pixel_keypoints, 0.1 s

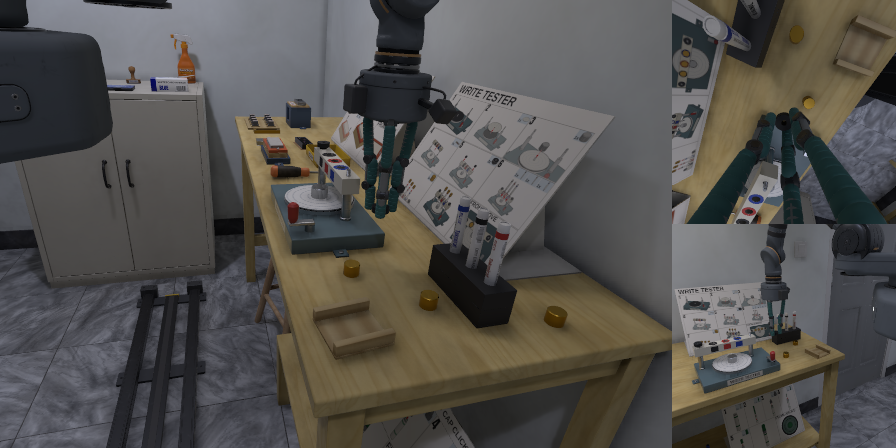R 72 -31 651, -6 91 42, -12 41 -91, 26. Base. Camera 348, 6 -91 -42

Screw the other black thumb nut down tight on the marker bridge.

R545314509537426491537432526
